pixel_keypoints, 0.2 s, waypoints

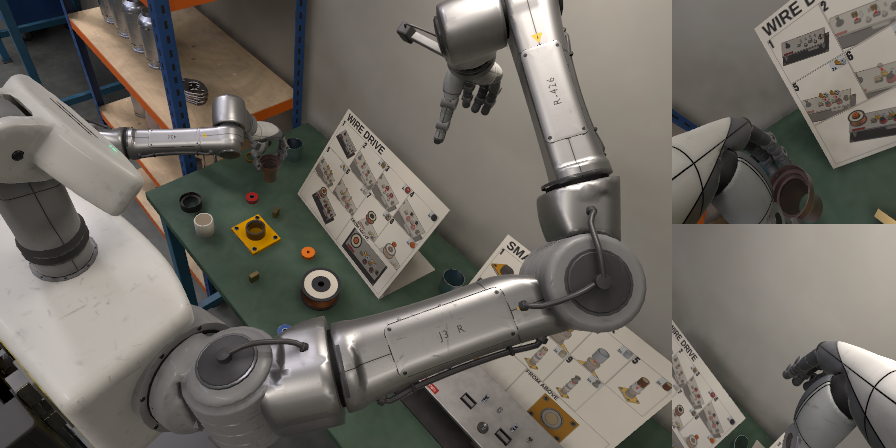R 200 -179 816, -9 65 75, 63 -55 55, 104, tips 9 -10 133, 25 112 135, 7 113 135, -11 113 131. L -183 -174 1337, -9 64 76, -68 52 -52, 54, tips 13 -15 134, 26 -85 135, 6 -85 135, -11 -45 63. Base. Camera 1048, 9 -65 -75

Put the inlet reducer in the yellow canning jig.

R639244500598365500634318500 L428364463420424467437410463t501483498i499509499m500509498r500500498
